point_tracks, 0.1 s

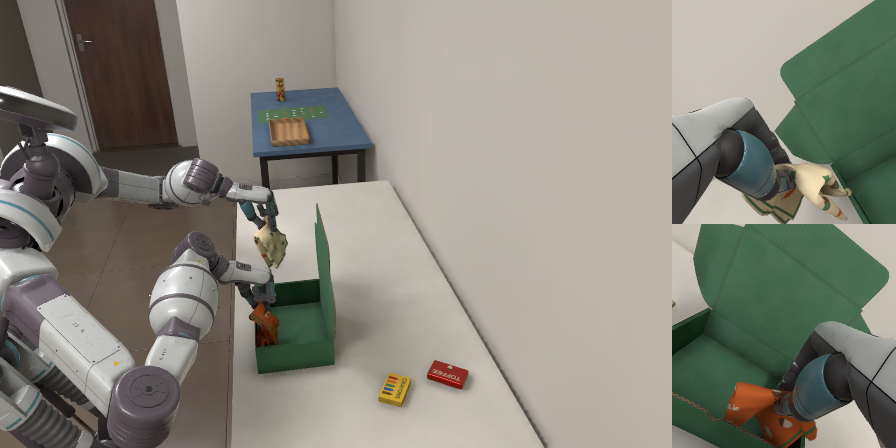R -193 221 1486, 21 85 48, 97 -25 3, 0, tips 20 47 155, 25 65 155, 9 56 79. L -197 8 1676, 36 81 47, -92 38 6, 0, tips 22 -46 154, 26 -65 155, 9 -56 79. Base. Camera 1041, -3 -88 -47
0: (250.2, 269.3, 1.429)
1: (259.0, 306.8, 1.486)
2: (266.3, 304.9, 1.487)
3: (0.020, 0.047, 0.155)
4: (0.025, 0.065, 0.155)
5: (0.009, 0.056, 0.079)
10: (252.3, 192.5, 1.620)
11: (266.5, 226.9, 1.677)
12: (272.5, 224.4, 1.675)
13: (0.022, -0.046, 0.154)
14: (0.026, -0.065, 0.155)
15: (0.009, -0.056, 0.079)
base: (0.000, 0.000, 0.000)

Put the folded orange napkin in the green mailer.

0: (253.3, 279.2, 1.444)
1: (260.6, 316.1, 1.501)
2: (267.9, 314.4, 1.502)
3: (0.022, 0.065, 0.149)
4: (0.027, 0.050, 0.149)
10: (252.3, 192.5, 1.620)
11: (266.5, 226.9, 1.677)
12: (272.6, 224.3, 1.675)
13: (0.023, -0.062, 0.149)
14: (0.028, -0.051, 0.150)
15: (0.009, -0.055, 0.079)
